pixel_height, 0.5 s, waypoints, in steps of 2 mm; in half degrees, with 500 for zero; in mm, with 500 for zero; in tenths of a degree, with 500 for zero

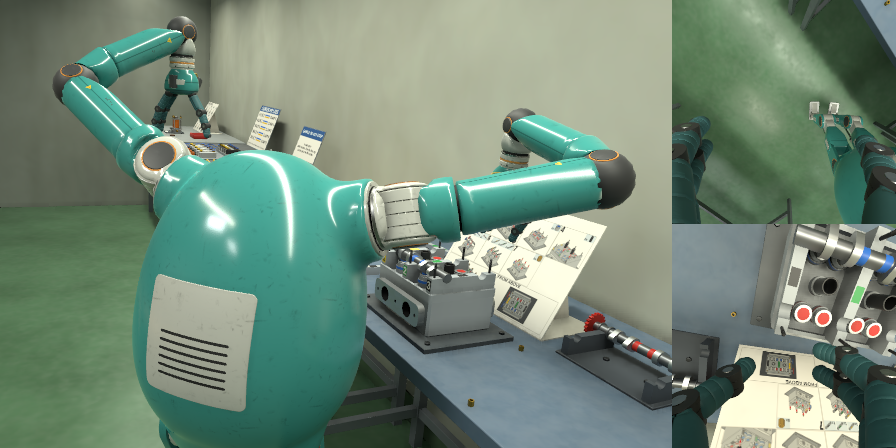R 386 293 1221, -2 99 11, -65 -10 75, 51, tips 0 -35 145, 12 34 147, -12 34 147. L -380 145 1454, 0 100 0, 93 0 -36, 126, tips 0 75 145, 12 -74 147, -12 -74 147. Base. Camera 1400, 2 24 97, 100 -7 0

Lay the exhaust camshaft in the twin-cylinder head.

R549255535493581514501t500500500i500500500m500500500 L181128628 B500500500
